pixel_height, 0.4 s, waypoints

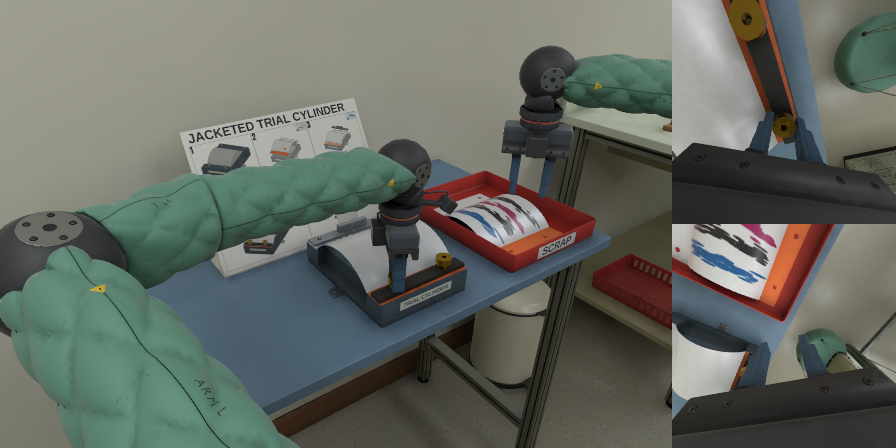R 346 411 853, 0 100 -1, 95 -1 -31, 41. L 95 519 727, 0 100 0, 5 0 -100, 28. Base. Camera 597, -1 49 87, 100 2 0

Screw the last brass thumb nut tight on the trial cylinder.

R527188186 L395277079499602500487 B500500500
